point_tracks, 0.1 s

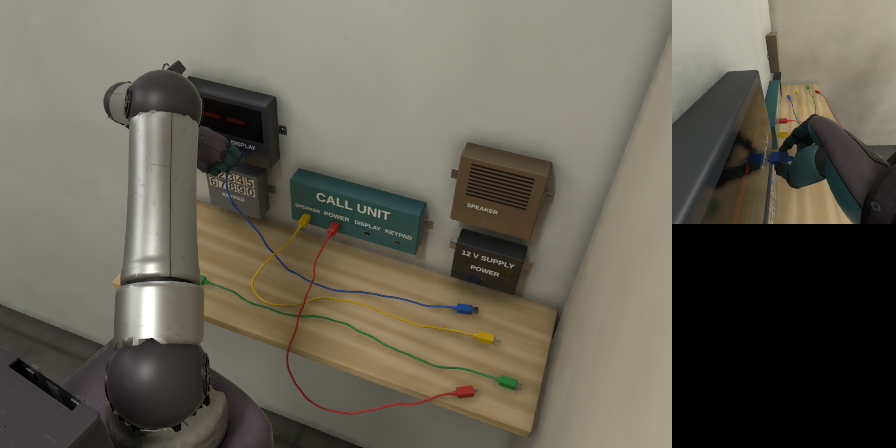R -201 -134 1284, 42 25 88, 77 42 -48, 2, tips 14 35 123, 15 61 125, 7 45 63, -10 43 56, -22 42 51. Base. Camera 990, 1 -74 -67
0: (199.3, 134.7, 1.179)
1: (231.4, 154.6, 1.289)
2: (239.1, 158.7, 1.278)
3: (0.014, 0.035, 0.123)
4: (0.015, 0.061, 0.125)
5: (0.007, 0.045, 0.063)
6: (-0.010, 0.043, 0.056)
7: (-0.022, 0.042, 0.051)
base: (0.000, 0.000, 0.000)

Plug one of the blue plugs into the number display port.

0: (201.7, 133.0, 1.186)
1: (233.9, 152.8, 1.296)
2: (240.8, 156.5, 1.286)
3: (0.019, 0.061, 0.113)
4: (0.021, 0.033, 0.112)
5: (0.007, 0.045, 0.064)
